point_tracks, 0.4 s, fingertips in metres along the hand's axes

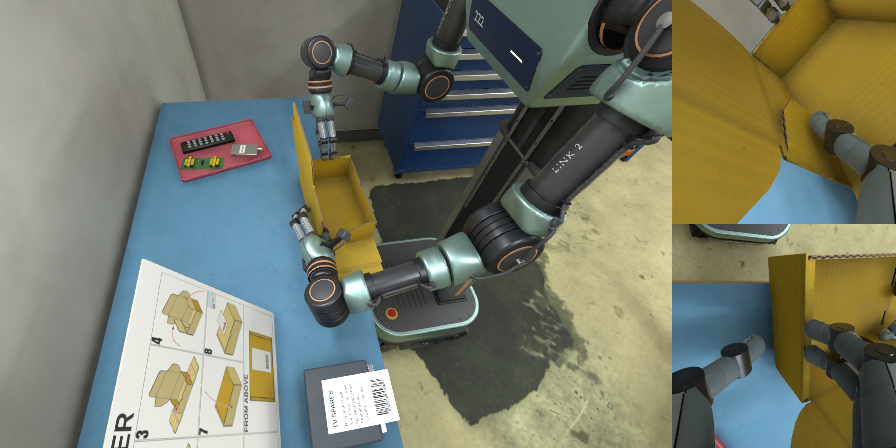R -29 -195 865, 6 88 48, 27 45 -85, 31, tips 0 -24 145, 12 24 147, -12 24 147. L -55 -8 753, -17 -62 76, 64 52 57, 40, tips 0 30 145, 12 -28 147, -12 -28 147. Base. Camera 662, 6 -59 -81
0: (320.5, 103.2, 0.808)
1: (321.9, 147.9, 0.887)
2: (326.5, 152.8, 0.844)
3 thumb: (0.000, -0.024, 0.145)
4 index: (0.012, 0.024, 0.147)
5 middle: (-0.012, 0.024, 0.147)
10: (318.3, 255.5, 0.662)
11: (320.1, 226.1, 0.771)
12: (302.5, 212.5, 0.736)
13 thumb: (0.000, 0.030, 0.145)
14 index: (0.012, -0.028, 0.147)
15 middle: (-0.012, -0.028, 0.147)
base: (0.000, 0.000, 0.000)

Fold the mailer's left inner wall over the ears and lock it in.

0: (321.1, 108.1, 0.814)
1: (322.4, 151.5, 0.896)
2: (326.8, 157.0, 0.853)
4 index: (0.012, 0.023, 0.148)
5 middle: (-0.012, 0.023, 0.147)
10: (330.6, 262.2, 0.650)
11: (330.6, 231.6, 0.759)
12: (306.0, 229.1, 0.738)
13 thumb: (0.000, 0.029, 0.146)
